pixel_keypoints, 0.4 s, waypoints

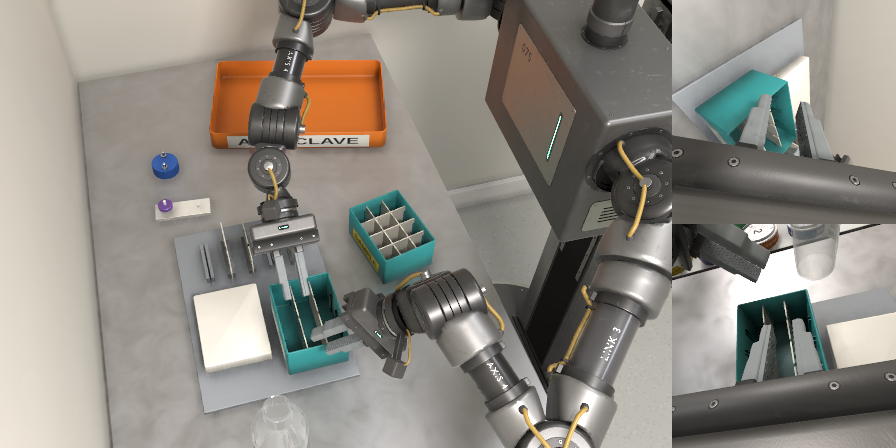R -67 112 1255, 22 97 -9, -97 20 -17, 19. L -15 185 1192, -78 35 52, -61 -64 -47, 28. Camera 1174, 0 -62 -78

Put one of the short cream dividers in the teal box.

R438404539464500542442507543 L550640500480659500498684500
